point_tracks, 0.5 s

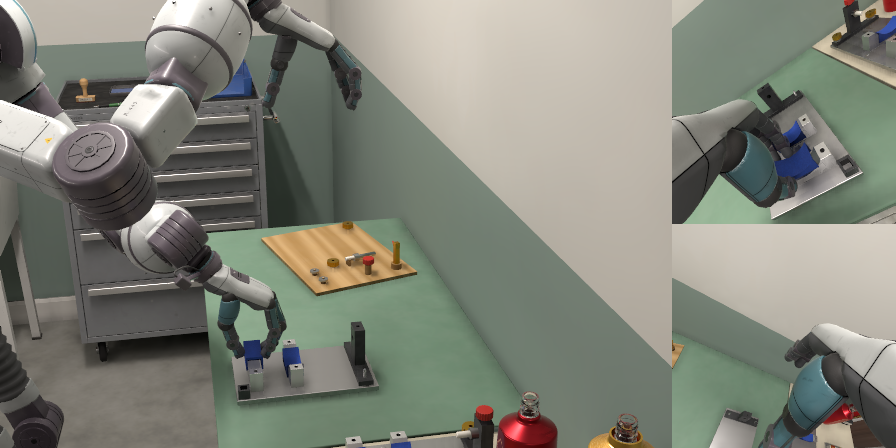R -46 -220 1550, 1 93 37, 100 -2 3, 119, tips 21 -14 152, 30 130 154, 6 130 155. L -156 230 1662, 3 93 37, -98 10 -16, 27, tips 21 -33 153, 34 -81 155, 9 -82 155. Camera 892, -2 -93 -37
0: (307.2, 27.4, 1.505)
1: (268.9, 97.6, 1.548)
2: (348.6, 96.0, 1.551)
3: (0.021, -0.014, 0.152)
4: (0.030, 0.130, 0.154)
5: (0.006, 0.130, 0.155)
10: (247.2, 288.3, 1.618)
11: (239.0, 347.6, 1.658)
12: (264.2, 344.5, 1.666)
13: (0.021, -0.033, 0.153)
14: (0.034, -0.081, 0.155)
15: (0.009, -0.082, 0.155)

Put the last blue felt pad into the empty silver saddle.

0: (307.2, 27.3, 1.505)
1: (269.0, 97.6, 1.548)
2: (348.6, 96.0, 1.551)
10: (247.4, 294.6, 1.622)
11: (243.5, 353.2, 1.664)
12: (260.9, 351.0, 1.669)
13: (0.022, -0.041, 0.152)
14: (0.033, -0.077, 0.154)
15: (0.009, -0.078, 0.154)
